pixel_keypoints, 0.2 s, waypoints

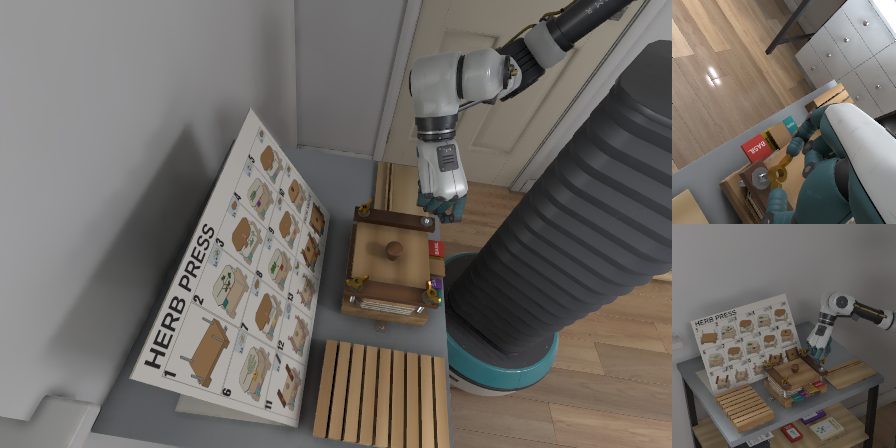R 180 -30 620, -10 54 83, 32 81 -49, 21, tips 17 22 107, 17 71 107, 6 45 63, -10 42 57, -22 41 51. Base. Camera 608, 8 -59 -80

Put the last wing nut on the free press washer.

R621410501592467495598484507t500508497i501492497m500500500r500499501l501499501 B500500500
